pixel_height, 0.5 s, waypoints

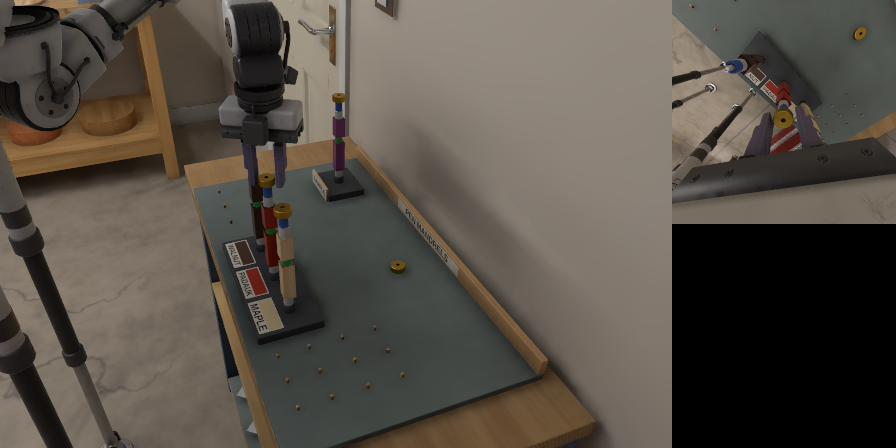R -106 455 758, 0 100 0, 99 0 -17, 32. Base. Camera 685, 0 58 81, 100 0 0

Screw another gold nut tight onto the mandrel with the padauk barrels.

R266176230500501500468
